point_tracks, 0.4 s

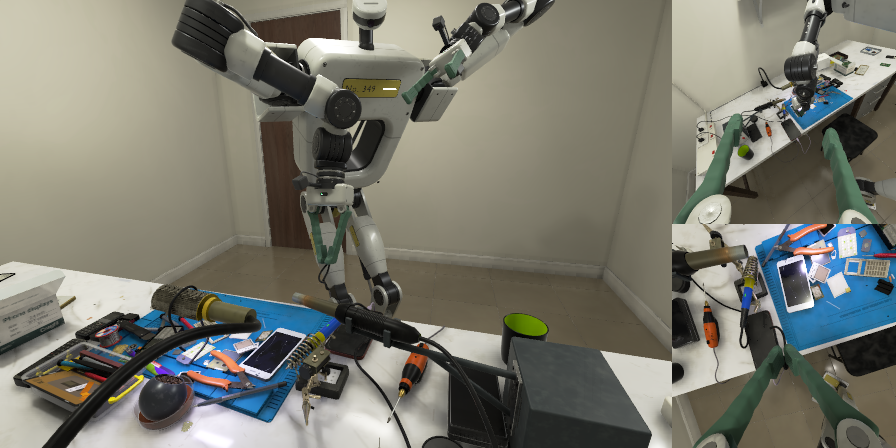R -19 76 735, -4 100 -1, -87 -3 50, 1. L 226 -344 825, -55 69 -47, -54 13 83, 124. Camera 441, -3 -95 -30
0: (328.4, 203.2, 0.736)
1: (330.4, 258.0, 0.730)
2: (322.1, 257.2, 0.740)
10: (445.9, 61.5, 0.881)
11: (405.7, 96.9, 0.885)
12: (450.7, 68.6, 0.765)

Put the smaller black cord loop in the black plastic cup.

0: (358.7, 203.5, 0.690)
1: (364.4, 261.1, 0.695)
2: (357.0, 260.0, 0.709)
10: (445.9, 61.5, 0.881)
11: (405.7, 96.8, 0.884)
12: (450.7, 68.6, 0.764)
